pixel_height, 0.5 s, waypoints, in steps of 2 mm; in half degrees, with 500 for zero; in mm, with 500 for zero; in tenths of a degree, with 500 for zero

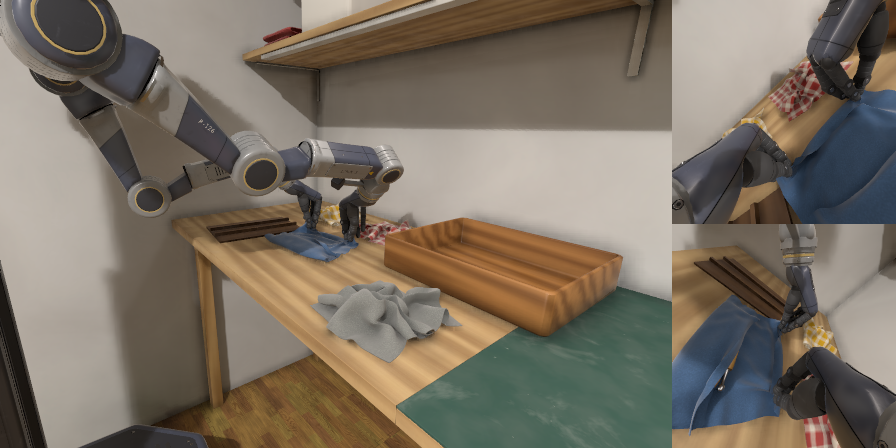R 37 281 908, -4 100 7, -45 -8 89, 0, tips 15 39 125, 22 49 125, 6 50 127, -13 47 122, -28 49 109. L -73 283 1024, 4 100 2, -88 5 -46, 0, tips 13 -44 125, 16 -56 127, 2 -47 126, -13 -47 122, -28 -48 110. Base. Camera 1070, 0 27 96, 100 -1 0

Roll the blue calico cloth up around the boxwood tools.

R347231400499502500500t503530486i497484492m498489494r500500500l500500500 L308221398499500501500t506467485i503520492m503508496r500499500l500500500 B500500500
